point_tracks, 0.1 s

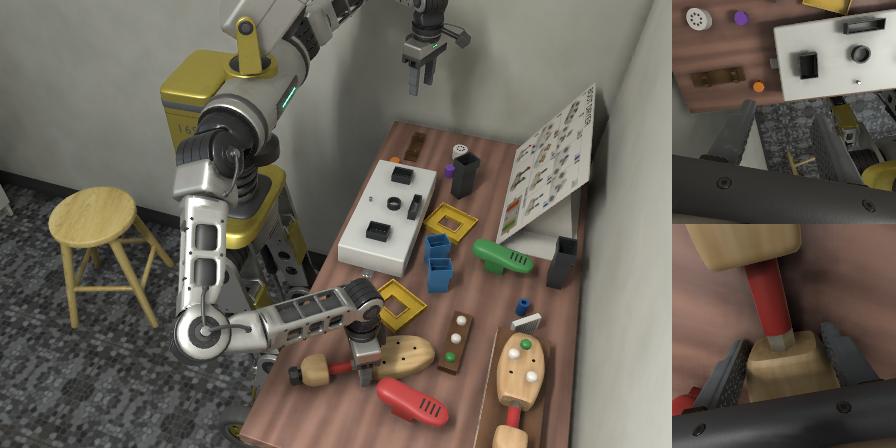R 50 283 1168, 1 72 70, -21 -68 70, 65. L 200 -327 1363, 1 71 70, -65 54 -54, 50. Base. Camera 1037, -1 -71 -70
0: (360.7, 328.4, 1.085)
1: (364.9, 382.3, 1.138)
2: (354.7, 346.3, 1.198)
10: (425.4, 35.7, 1.279)
11: (411.4, 89.9, 1.344)
12: (428.5, 77.6, 1.382)
base: (0.000, 0.000, 0.000)

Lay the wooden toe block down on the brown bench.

0: (360.1, 328.3, 1.086)
1: (365.5, 386.1, 1.133)
2: (353.2, 342.5, 1.206)
10: (425.4, 35.7, 1.279)
11: (411.4, 89.8, 1.344)
12: (428.5, 77.6, 1.382)
